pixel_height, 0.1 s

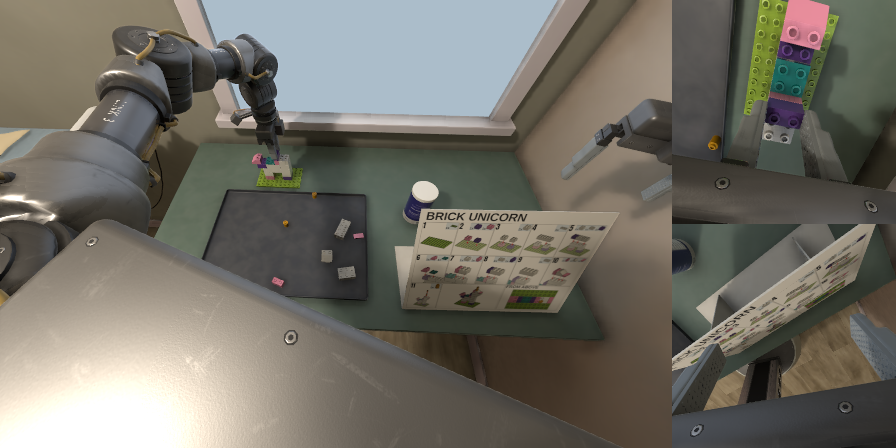R 456 309 274, 0 100 0, 92 0 -39, 110. L -203 568 634, 0 100 0, 6 0 100, 30. Head 23 58. Camera 697, 0 85 52, 100 0 0

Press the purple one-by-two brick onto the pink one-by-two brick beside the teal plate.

R609180387 L274151127500499500517
